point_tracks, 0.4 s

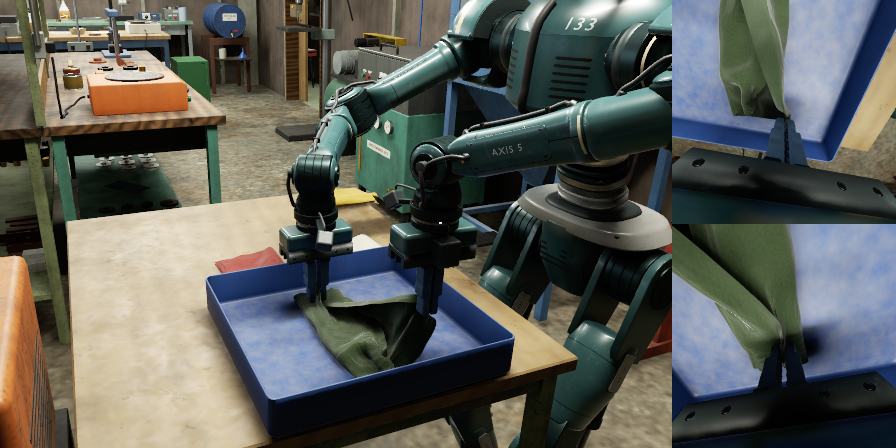R -33 116 1020, -1 92 38, -92 15 -37, 7. L 129 114 861, -3 93 36, 93 -11 36, 2. Base. Camera 518, 2 -93 -37
0: (315.0, 226.1, 0.974)
1: (322.9, 290.7, 1.025)
2: (307.7, 293.8, 1.015)
10: (433.4, 224.6, 0.817)
11: (433.2, 302.4, 0.865)
12: (419.4, 304.9, 0.857)
base: (0.000, 0.000, 0.000)

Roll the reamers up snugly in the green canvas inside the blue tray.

0: (316.8, 220.8, 0.972)
1: (324.1, 286.0, 1.022)
2: (308.2, 289.0, 1.012)
10: (433.4, 224.5, 0.817)
11: (433.9, 302.2, 0.865)
12: (418.7, 305.0, 0.856)
